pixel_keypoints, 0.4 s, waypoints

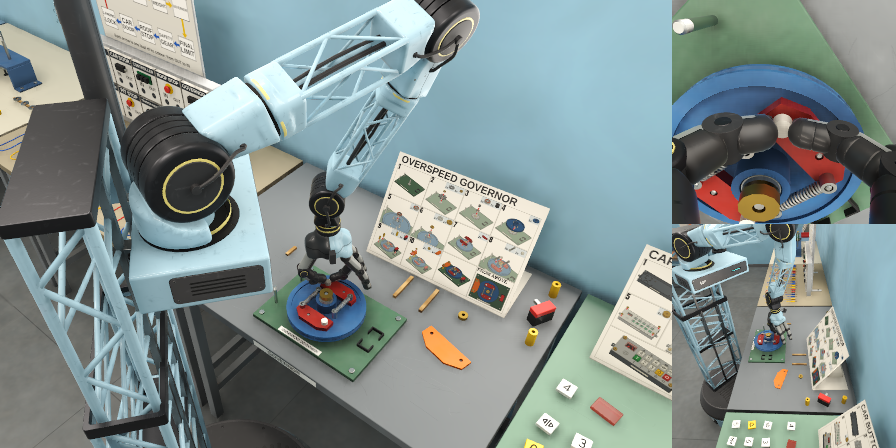R -20 143 1480, 0 75 66, 98 -12 15, 7, tips 0 -17 159, 30 97 176, 0 13 161, -30 95 176. Base. Camera 1151, 0 -75 -66

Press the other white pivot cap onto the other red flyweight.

R491532501485584500498580501t500499500i500500500m500501500r500500500 B500500500
